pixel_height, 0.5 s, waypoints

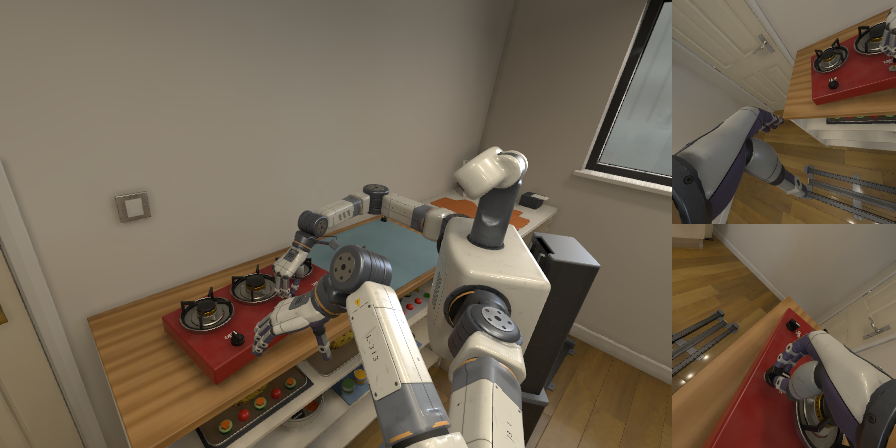R -100 619 810, -2 100 -4, -61 -4 -79, 7, tips 14 35 124, 24 57 125, 7 58 125, -10 43 56, -22 41 51. L -45 464 450, 0 100 0, 98 0 -22, 96, tips 15 12 123, 21 -106 124, 4 -106 125, -13 -107 122, -28 -104 102. Base. Camera 754, 3 42 91, 100 -6 0

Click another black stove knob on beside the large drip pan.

R286298119500504501493t503515495i498492497m499494497r500500500l500500500 L295346291 B500500500
